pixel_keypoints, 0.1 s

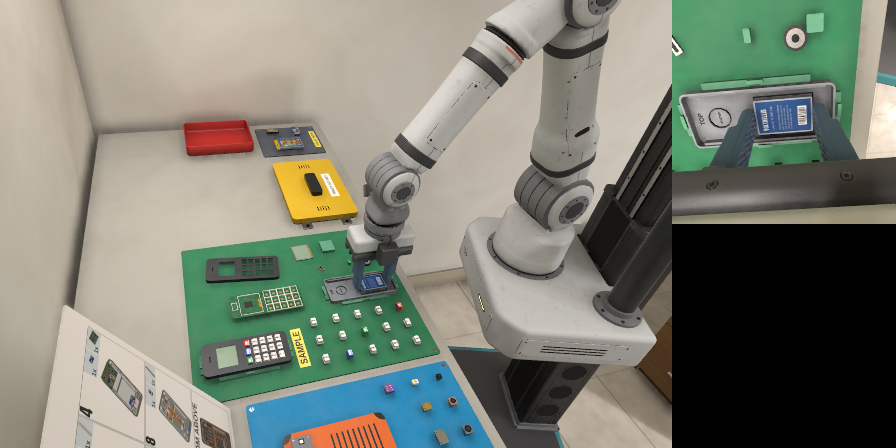R 68 103 885, -9 78 62, 95 -12 29, 49. Camera 645, 9 -78 -62

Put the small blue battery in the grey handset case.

R545509502520585502551578501
